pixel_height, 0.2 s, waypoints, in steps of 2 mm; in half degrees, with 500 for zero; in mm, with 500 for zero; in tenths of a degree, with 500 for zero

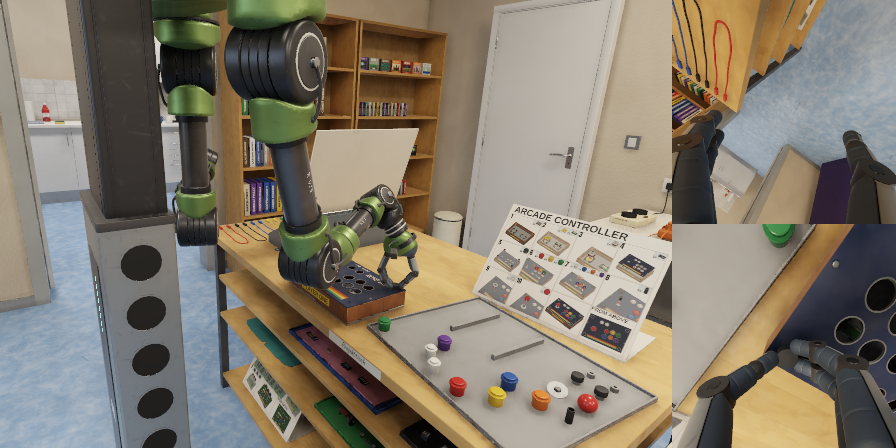R 186 492 1072, -1 100 1, -96 -1 27, 13, tips 0 -14 143, 12 15 145, -12 17 146. L -484 425 1406, -17 83 53, -50 39 -78, 126, tips 0 75 145, 12 -74 147, -12 -74 147. Base. Camera 1366, 1 29 96, 100 -4 0

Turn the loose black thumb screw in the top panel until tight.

R396282438499559499487t500518492i500487495m500481493 L189216470 B500500500
